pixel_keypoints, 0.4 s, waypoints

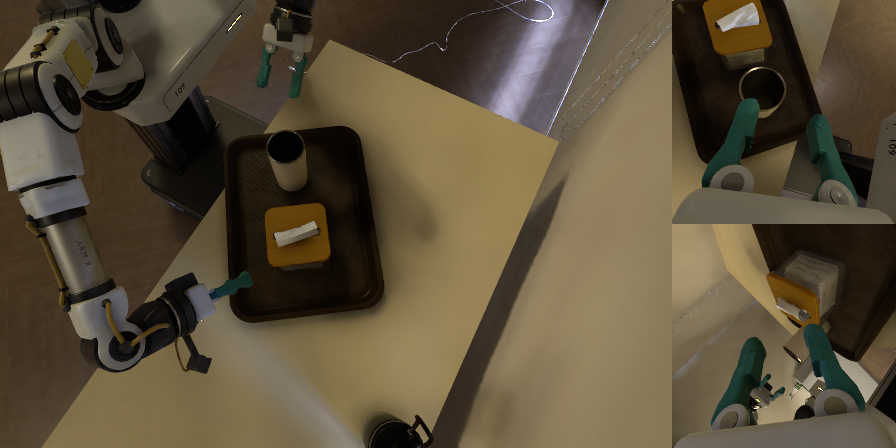R -161 97 703, 64 -29 71, -63 33 70, 36. L -99 -242 766, -26 85 46, -93 -35 13, 44. Camera 879, 0 -34 -94

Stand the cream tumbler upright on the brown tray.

done
